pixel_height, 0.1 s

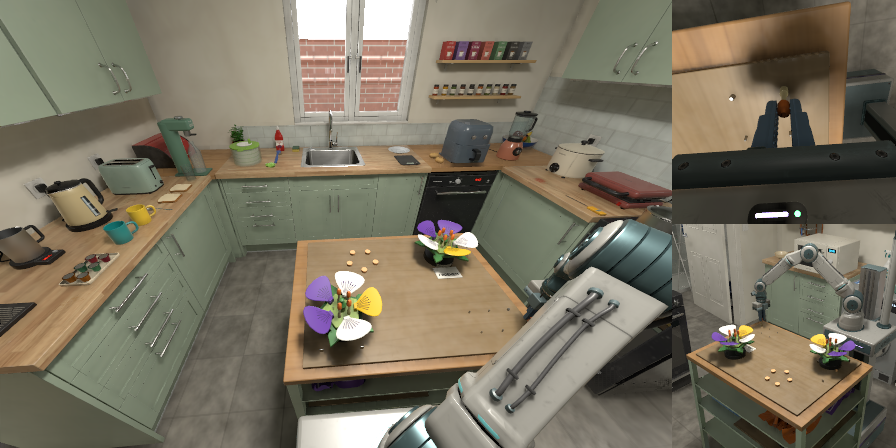R 596 638 383, 0 100 1, 2 1 -100, 12. Base. Camera 708, 0 59 81, 100 0 0

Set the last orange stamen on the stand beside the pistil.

R532317077500500500498 B500500500
